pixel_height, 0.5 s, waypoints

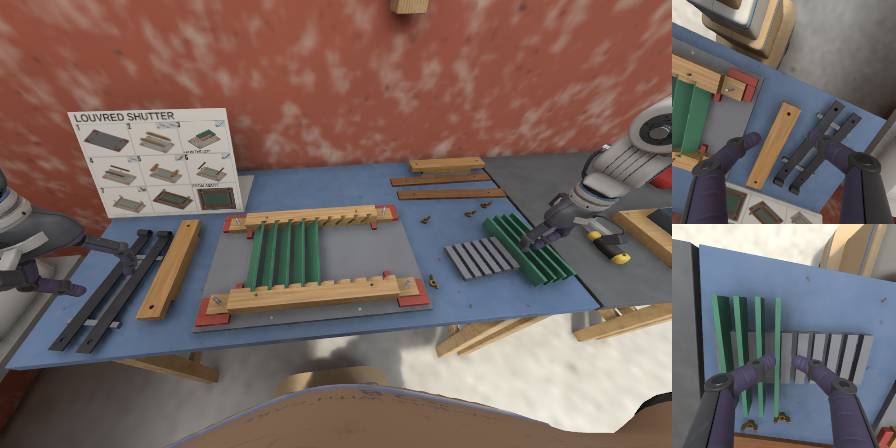R 468 441 307, -2 100 0, -98 -2 -21, 17, tips 0 -17 146, 0 17 147. L -388 341 172, 0 100 0, -85 0 -52, 53, tips 0 35 146, 0 -35 146. Base. Camera 530, 0 76 65, 100 0 0

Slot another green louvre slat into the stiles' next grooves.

R535245088500500497499i500500500 L101278188500500500501t500500500i500499500 B500500500
